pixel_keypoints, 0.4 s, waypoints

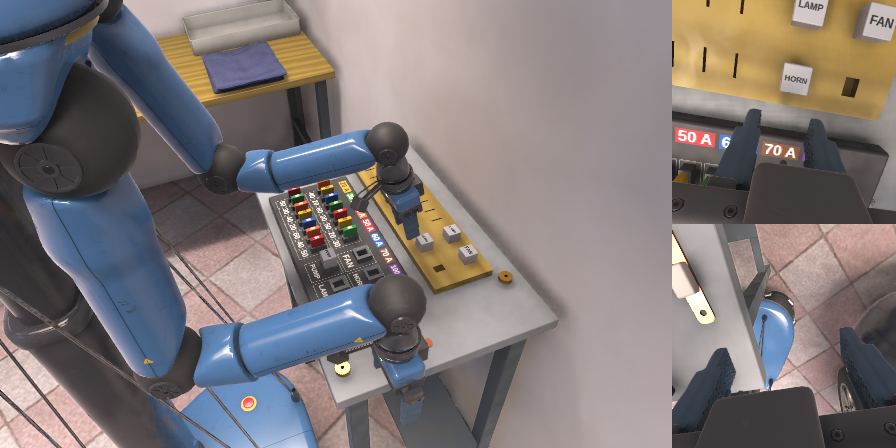R 96 265 788, 7 73 68, 34 63 -70, 94. L 149 3 1018, 26 65 72, 34 63 -70, 40. Base. Camera 806, -7 -72 -69

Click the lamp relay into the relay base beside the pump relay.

R559680500 L604430525617503523603477522 B500500500
